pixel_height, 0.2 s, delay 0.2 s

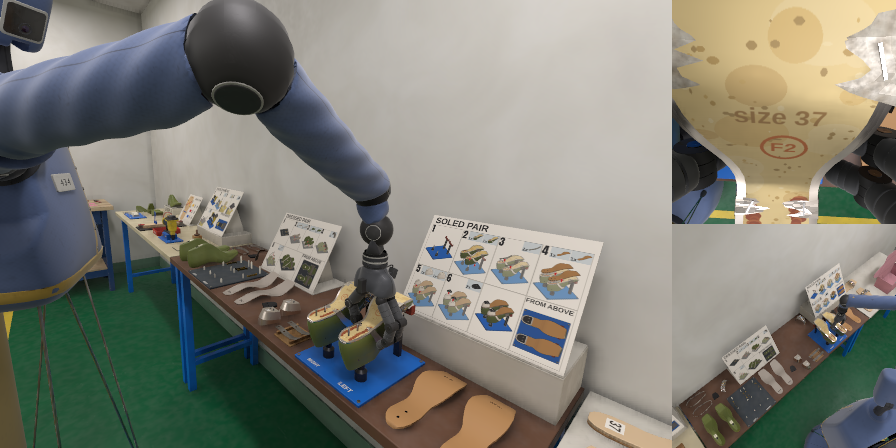R 100 420 745, 1 100 1, 66 0 -75, 64, tips 0 -44 170, 15 43 172, -15 42 172. Base. Camera 537, 1 19 98, 100 -3 0

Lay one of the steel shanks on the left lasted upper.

R369312170501502499501t500500500i500500500m500500500
